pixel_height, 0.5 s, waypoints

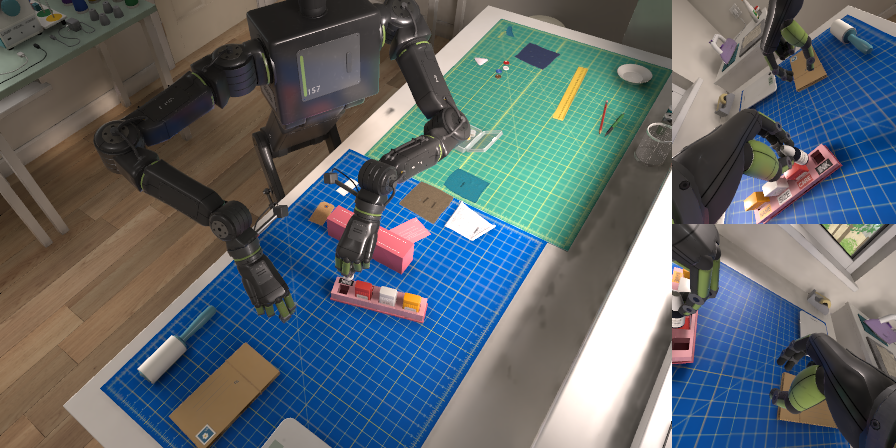R -169 965 573, 0 100 1, 58 1 -81, 36, tips 15 21 124, 24 72 125, 6 72 125, -10 41 66, -21 39 59. L -15 967 668, -2 100 -1, 44 1 90, 4, tips 14 -36 124, 24 -59 126, 6 -51 123, -10 -43 56, -22 -42 50. Base. Camera 1102, -4 77 63, 100 5 0

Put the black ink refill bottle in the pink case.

R278304137500500500501t500499500i500500500m500501500r500500500l500500500 L343273105500500501496t505486495i497513495m500501499r500500500l500500501 B500500500
